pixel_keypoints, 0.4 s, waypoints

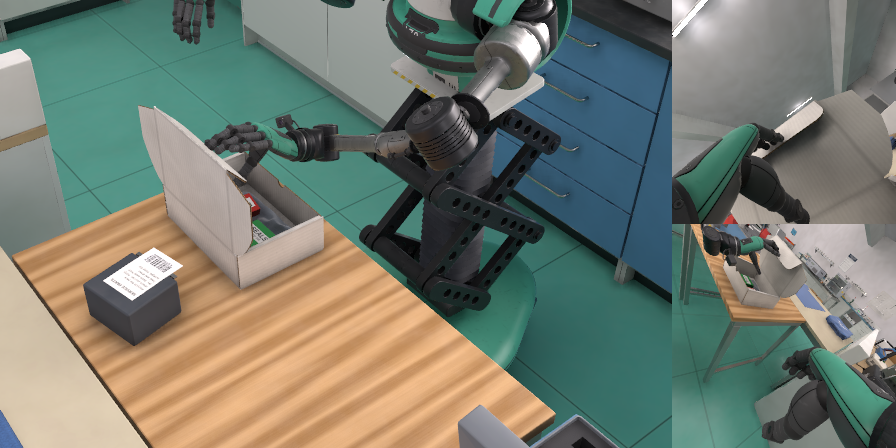R -305 -442 2109, -3 83 56, -28 53 -80, 80, tips 15 -1 124, 21 94 125, 4 94 125, -13 95 122, -27 95 107. L -204 -109 1684, -76 61 -22, 27 60 75, 96, tips 15 12 123, 21 -104 125, 4 -108 125, -13 -107 122, -28 -104 102. Base. Camera 1144, 0 -77 -63

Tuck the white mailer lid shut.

R364139500375198501357223499t500500500i500500500m500501500r500500500l500500500 L438354500399442501375381501t500499501i500499500m500501500r500501500l500499499 B500500500
